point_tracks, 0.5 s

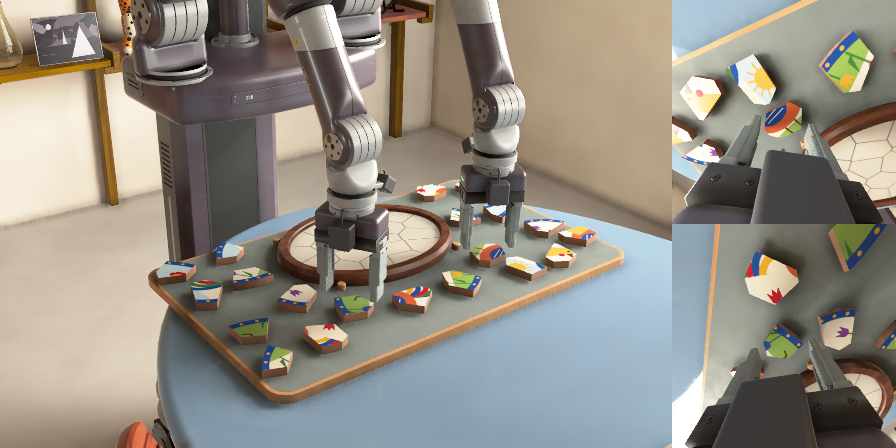R 22 90 1284, 0 90 43, -91 -17 37, 68. L 248 24 1438, 0 91 42, -100 4 -8, 63. Base. Camera 688, 0 -90 -43
0: (350.8, 209.5, 1.232)
1: (378.6, 290.6, 1.267)
2: (322.9, 278.8, 1.300)
10: (492.3, 169.0, 1.387)
11: (461.8, 238.6, 1.435)
12: (511.8, 236.6, 1.441)
base: (0.000, 0.000, 0.000)

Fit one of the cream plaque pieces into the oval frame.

0: (350.9, 209.7, 1.232)
1: (378.7, 290.8, 1.267)
2: (323.0, 278.9, 1.300)
10: (491.6, 178.8, 1.394)
11: (461.2, 247.9, 1.441)
12: (511.0, 245.7, 1.448)
